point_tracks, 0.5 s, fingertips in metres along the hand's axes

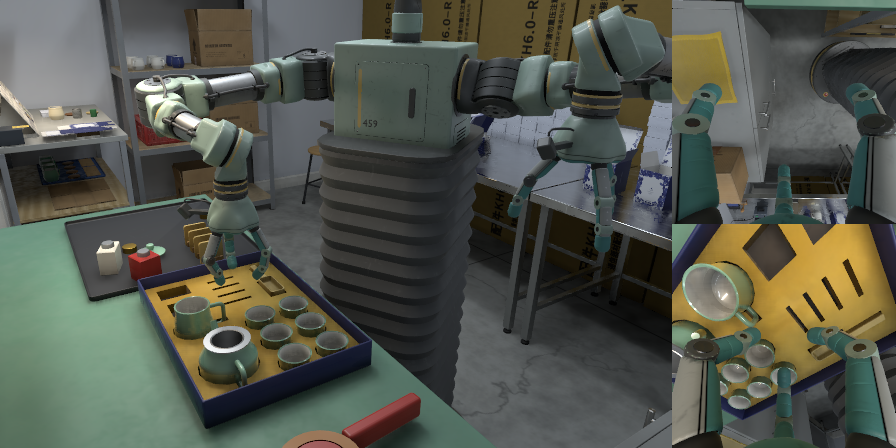R -187 88 985, -1 93 37, 61 -29 74, 60, tips 0 -38 146, 33 19 147, -33 19 146. L 343 -8 755, 0 93 38, -88 -18 43, 142, tips 0 82 147, 71 -41 147, -71 -41 147. Base. Camera 1456, 0 -93 -38
0: (231.5, 209.9, 0.941)
1: (219.1, 277.4, 0.956)
2: (251.1, 262.3, 1.015)
3 thumb: (0.000, -0.038, 0.146)
4 index: (0.033, 0.019, 0.147)
5 middle: (-0.033, 0.019, 0.146)
10: (588.3, 135.3, 0.710)
11: (514.7, 208.0, 0.790)
12: (636.2, 227.8, 0.720)
13 thumb: (0.000, 0.082, 0.147)
14 index: (0.071, -0.041, 0.147)
15 middle: (-0.071, -0.041, 0.147)
base: (0.000, 0.000, 0.000)

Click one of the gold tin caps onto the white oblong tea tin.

0: (200.7, 190.1, 1.049)
1: (189.6, 250.8, 1.065)
2: (221.5, 238.9, 1.122)
10: (587.9, 135.2, 0.710)
11: (514.5, 208.0, 0.790)
12: (636.0, 227.6, 0.720)
